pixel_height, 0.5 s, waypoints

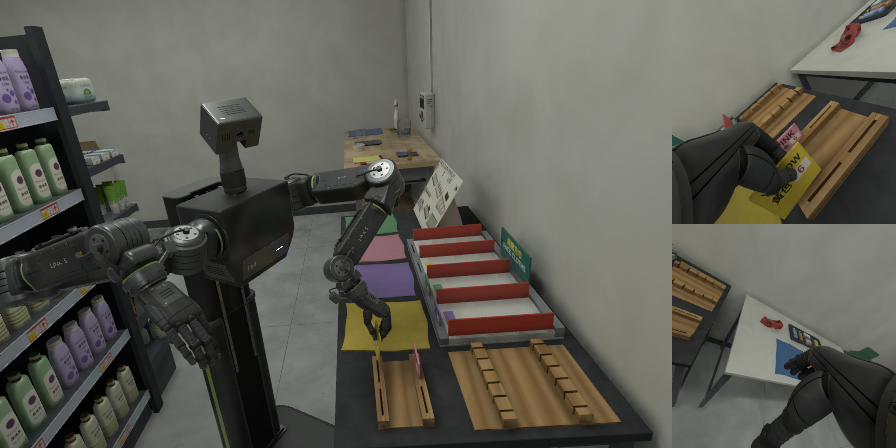R -272 405 555, 0 100 0, 85 0 -52, 81, tips 13 -10 103, 18 89 104, 3 90 105, -11 90 102, -24 88 86. L 41 673 899, -4 99 -14, -97 0 25, 0, tips 15 -35 103, 17 -47 105, 5 -43 105, -10 -39 102, -23 -42 92. Base. Camera 782, -4 37 93, 100 10 0

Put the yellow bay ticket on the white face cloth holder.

R192345377500500500500 L383309117501499500501t500473485i500518492m499508496r500503499l500500500 B500500500
